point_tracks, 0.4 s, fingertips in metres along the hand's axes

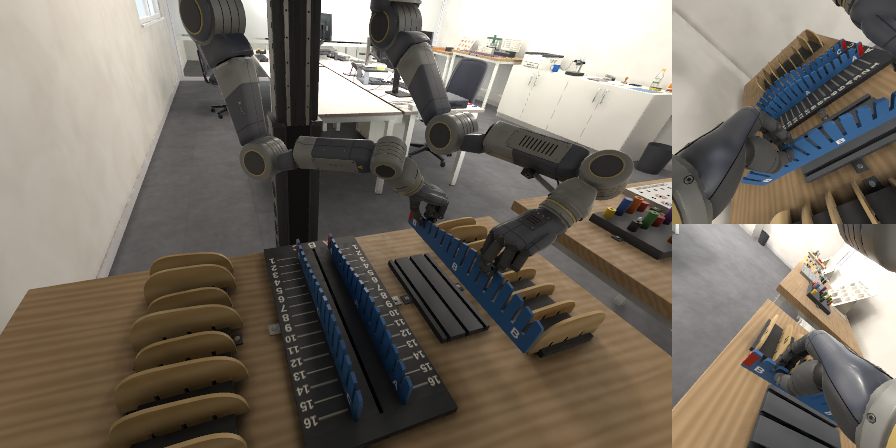R 225 -9 781, 8 79 61, 94 -25 21, 1, tips 15 40 124, 23 56 125, 6 56 125, -10 40 61, -21 40 55. L 300 85 586, -19 83 53, 93 -3 38, 1, tips 15 -38 124, 25 -53 126, 7 -54 125, -10 -40 60, -21 -39 55. Base. Camera 517, 6 -81 -58
0: (427.6, 178.8, 0.708)
1: (418.8, 220.7, 0.779)
2: (426.0, 218.6, 0.784)
3 thumb: (0.015, 0.040, 0.124)
4 index: (0.023, 0.056, 0.125)
5 middle: (0.006, 0.056, 0.125)
6 ring: (-0.010, 0.040, 0.061)
7 little: (-0.021, 0.040, 0.055)
10: (521.8, 214.8, 0.523)
11: (493.9, 266.7, 0.590)
12: (486.0, 267.6, 0.582)
13 thumb: (0.015, -0.038, 0.124)
14 index: (0.025, -0.053, 0.126)
15 middle: (0.007, -0.054, 0.125)
16 ring: (-0.010, -0.040, 0.060)
17 little: (-0.021, -0.039, 0.055)
base: (0.000, 0.000, 0.000)

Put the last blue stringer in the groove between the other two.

0: (405.7, 160.3, 0.659)
1: (398.5, 206.8, 0.730)
2: (405.9, 204.8, 0.734)
3 thumb: (0.017, 0.056, 0.118)
4 index: (0.022, 0.048, 0.122)
5 middle: (0.006, 0.047, 0.121)
6 ring: (-0.010, 0.041, 0.057)
7 little: (-0.021, 0.041, 0.053)
10: (501.2, 192.8, 0.473)
11: (472.8, 252.0, 0.540)
12: (464.2, 252.8, 0.533)
13 thumb: (0.017, -0.057, 0.117)
14 index: (0.022, -0.043, 0.122)
15 middle: (0.006, -0.047, 0.121)
16 ring: (-0.010, -0.041, 0.057)
17 little: (-0.021, -0.040, 0.052)
